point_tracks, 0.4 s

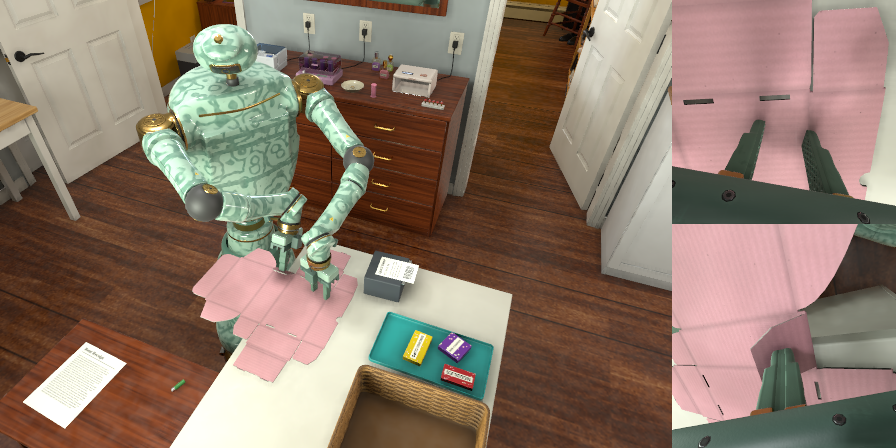R -163 131 1447, -16 92 35, 40 -26 88, 0. L -46 201 1402, 1 75 66, 75 43 -50, 40. Base. Camera 1088, -1 -75 -66
0: (287.2, 229.8, 1.405)
1: (280.6, 266.5, 1.438)
2: (283.9, 264.3, 1.456)
10: (318.2, 262.1, 1.323)
11: (326.9, 295.1, 1.388)
12: (312.3, 285.2, 1.417)
base: (0.000, 0.000, 0.000)

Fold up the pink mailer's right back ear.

0: (293.5, 217.0, 1.416)
1: (284.5, 255.4, 1.438)
2: (293.3, 249.1, 1.486)
10: (318.4, 264.3, 1.330)
11: (326.9, 296.9, 1.395)
12: (312.3, 286.7, 1.425)
